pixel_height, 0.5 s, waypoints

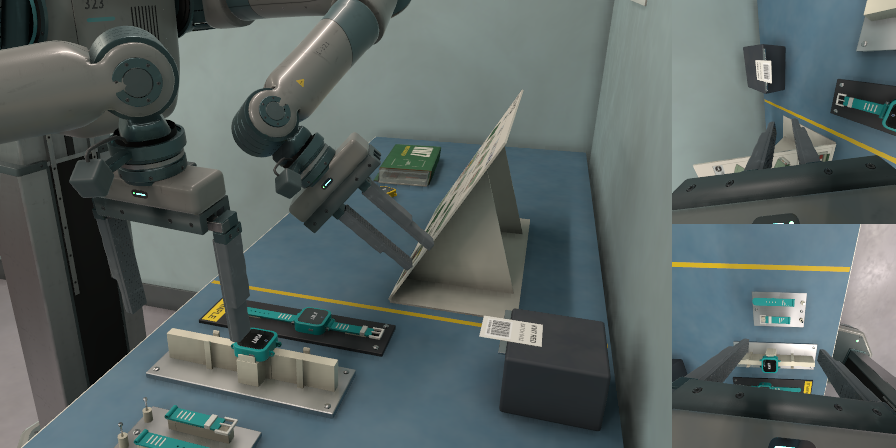R -164 336 579, 6 99 11, -90 0 43, 128. L 103 344 757, 75 66 -5, -65 75 6, 30. Base. Camera 472, 0 38 93, 100 1 0

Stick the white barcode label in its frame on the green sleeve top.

R125354137488501506500 L449278127495526482500 B500500500
